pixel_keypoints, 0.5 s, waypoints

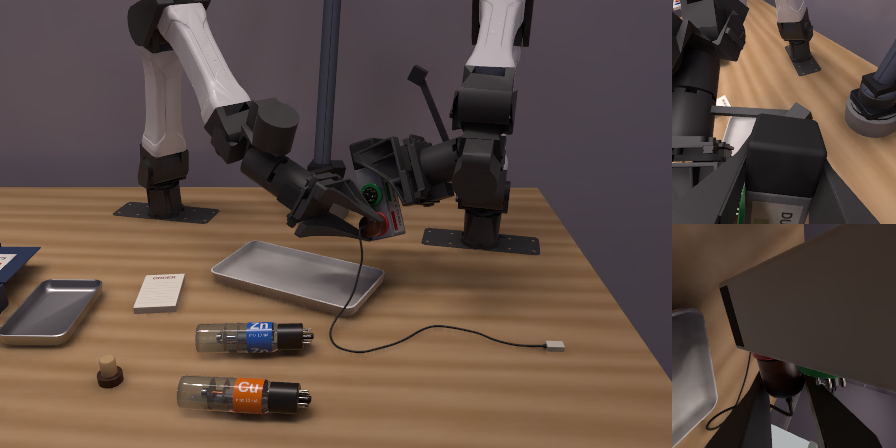R 50 4 924, 79 56 -24, 47 -81 -34, 30. L 50 -102 975, -84 25 48, 50 -1 87, 50. Camera 1299, -1 -91 -42

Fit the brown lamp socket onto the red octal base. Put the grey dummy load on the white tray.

R469434499527518500541483503 L603361500540399496523396506
